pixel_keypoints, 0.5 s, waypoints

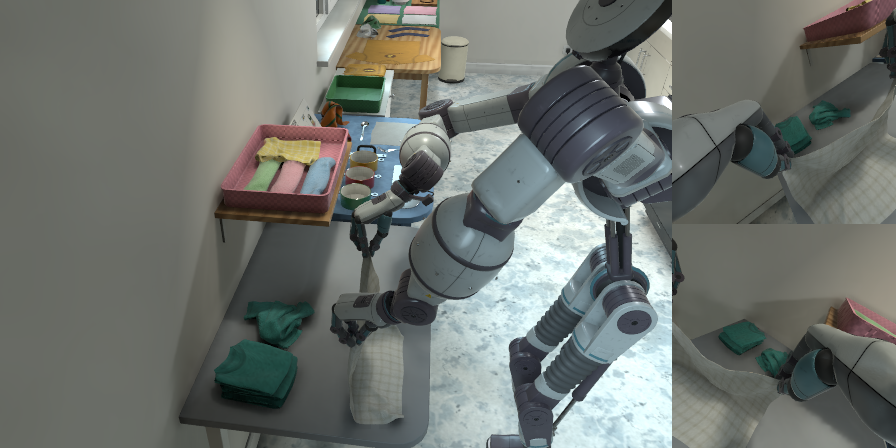R 83 70 1512, -10 90 41, -99 -6 -11, 0, tips 19 50 154, 29 63 155, 6 59 153. L 41 245 1253, -5 71 70, 93 29 -23, 0, tips 20 -49 153, 31 -61 155, 6 -59 154. Base. Camera 1892, -1 -83 -56

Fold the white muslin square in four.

R529491514524551514515549513t506533485i499476490m501494496 L513631516510681516499675516t505467485i497522490m500509495 B500500500
